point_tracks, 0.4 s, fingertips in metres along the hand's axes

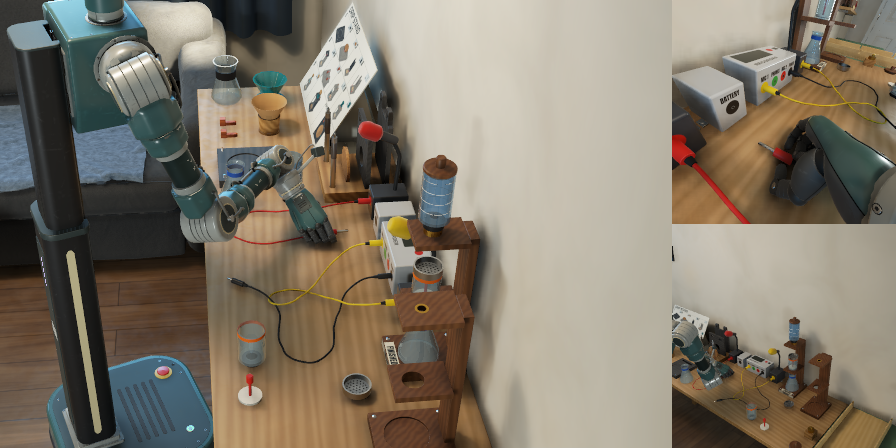R -14 29 2348, 41 64 65, 36 54 -76, 13, tips 18 27 106, 17 67 108, 6 43 74, -10 40 66, -21 39 60. Base. Camera 2175, 4 -80 -59
0: (307.9, 202.7, 2.270)
1: (326.9, 231.2, 2.360)
2: (331.8, 238.8, 2.335)
3 thumb: (0.018, 0.027, 0.106)
4 index: (0.017, 0.067, 0.108)
5 middle: (0.006, 0.043, 0.074)
6 ring: (-0.010, 0.040, 0.066)
7 little: (-0.021, 0.039, 0.060)
base: (0.000, 0.000, 0.000)

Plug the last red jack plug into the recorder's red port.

0: (308.1, 203.2, 2.270)
1: (327.6, 232.7, 2.358)
2: (331.4, 238.5, 2.338)
3 thumb: (0.018, 0.031, 0.107)
4 index: (0.018, 0.059, 0.108)
